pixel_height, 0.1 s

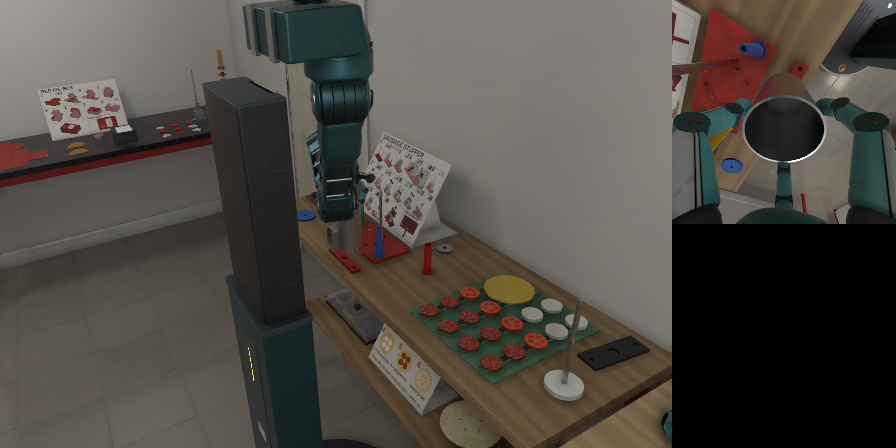R -5 721 1471, 0 100 -1, -88 0 -47, 83, tips 0 -50 152, 43 25 152, -42 24 152. Base. Camera 906, -2 46 89, 100 5 0

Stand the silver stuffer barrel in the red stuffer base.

R348204176501500501485t500528493i463479487m536482488 B500500500
